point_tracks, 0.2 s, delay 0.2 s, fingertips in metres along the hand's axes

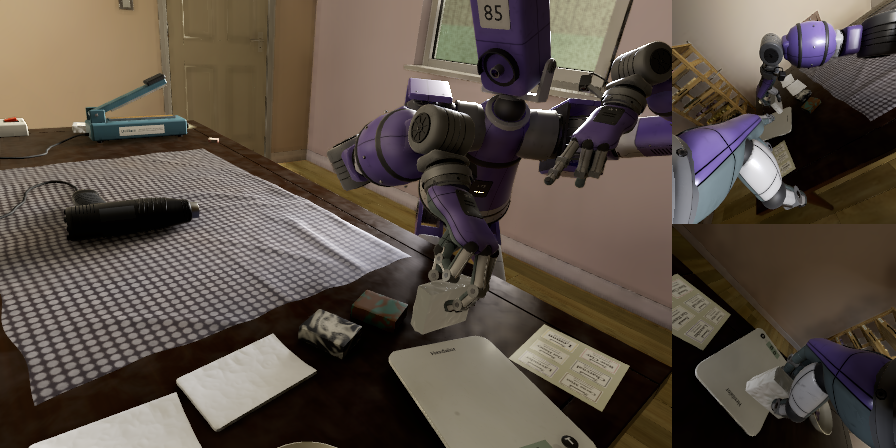R 144 93 585, -33 92 21, 49 35 -80, 20, tips 15 29 124, 24 64 125, 6 64 125, -10 42 56. L 412 -67 773, -9 91 41, 72 -22 66, 67, tips 19 -7 124, 27 -142 99, 5 -35 72, -9 -33 67. Camera 430, 9 -91 -41
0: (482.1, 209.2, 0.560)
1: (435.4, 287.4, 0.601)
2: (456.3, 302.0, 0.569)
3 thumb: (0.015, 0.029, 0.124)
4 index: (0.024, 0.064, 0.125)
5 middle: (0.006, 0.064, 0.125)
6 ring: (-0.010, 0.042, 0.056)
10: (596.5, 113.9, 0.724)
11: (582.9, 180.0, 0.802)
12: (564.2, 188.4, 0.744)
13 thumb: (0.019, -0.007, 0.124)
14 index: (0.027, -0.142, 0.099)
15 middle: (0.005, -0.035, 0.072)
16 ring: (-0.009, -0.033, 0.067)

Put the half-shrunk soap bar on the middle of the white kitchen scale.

0: (523.7, 249.7, 0.528)
1: (475.2, 332.3, 0.563)
2: (489.9, 343.7, 0.542)
3 thumb: (0.016, 0.041, 0.121)
4 index: (0.023, 0.058, 0.124)
5 middle: (0.006, 0.059, 0.123)
6 ring: (-0.010, 0.041, 0.057)
10: (596.5, 113.8, 0.724)
11: (582.8, 180.0, 0.802)
12: (564.1, 188.4, 0.744)
13 thumb: (0.019, -0.006, 0.124)
14 index: (0.026, -0.143, 0.097)
15 middle: (0.005, -0.035, 0.073)
16 ring: (-0.010, -0.033, 0.067)
